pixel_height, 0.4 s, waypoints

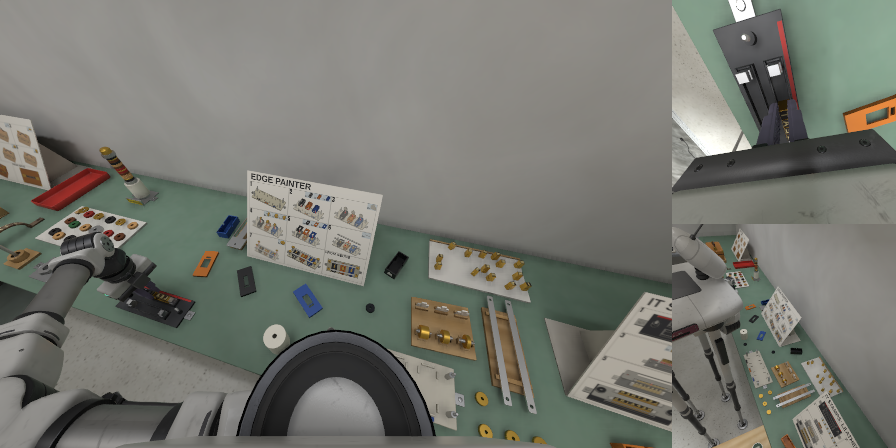R -548 635 285, 0 100 0, 27 0 96, 12. Base. Head 0 49. Camera 678, 0 75 66, 100 0 0

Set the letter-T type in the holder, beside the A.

R152292038500500500488 B500500500 E500500
